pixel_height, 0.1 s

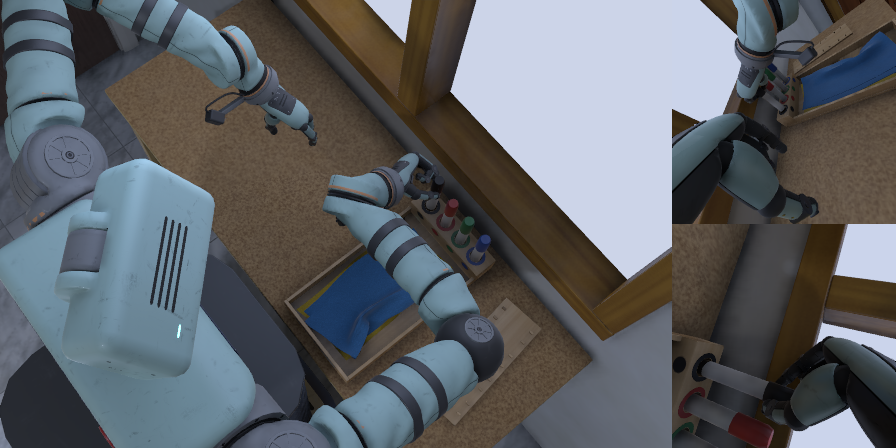R 167 1211 489, 75 64 -15, 20 0 98, 7, tips 13 26 104, 13 54 105, 6 38 53. L -71 1180 569, 0 100 0, -95 0 31, 37, tips 12 -6 105, 13 -73 106, 5 -36 62. Base. Camera 1352, 0 94 33, 100 0 0

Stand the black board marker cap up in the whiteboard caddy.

R434190126500500500493t501508498i502492497m500500500 L292135172500500500500t500500500i500500500m500500500 B500500500
